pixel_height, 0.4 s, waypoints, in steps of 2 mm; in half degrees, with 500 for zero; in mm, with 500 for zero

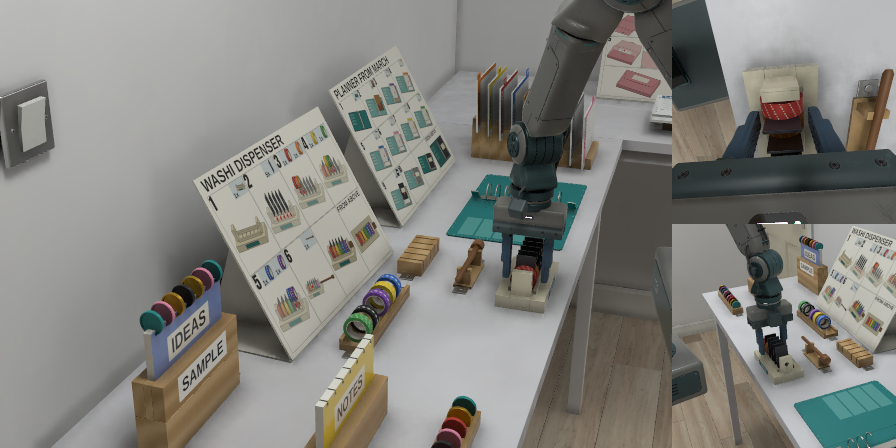R 307 688 1441, 0 100 0, -94 0 34, 52. Camera 1515, 0 38 92, 100 1 0

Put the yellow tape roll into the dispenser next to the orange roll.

R525246436500501500504
